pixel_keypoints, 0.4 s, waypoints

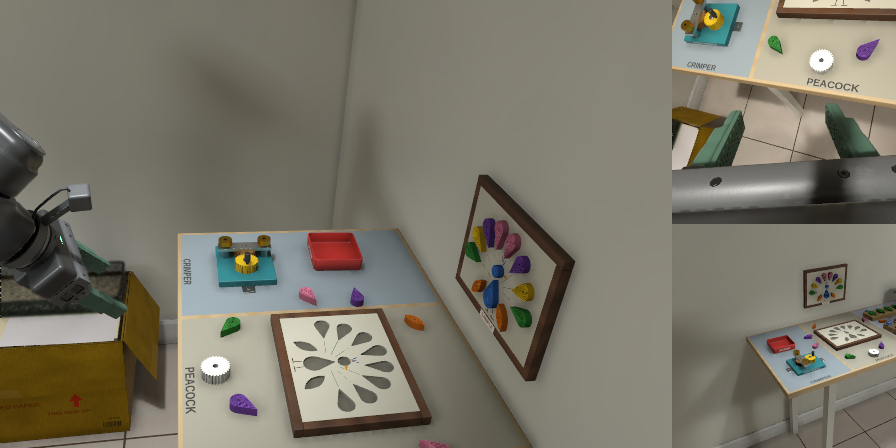R -307 83 825, 39 46 80, 49 64 -60, 75. Camera 680, 10 -87 -48

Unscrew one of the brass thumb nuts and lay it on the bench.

R293473668321507645354555661
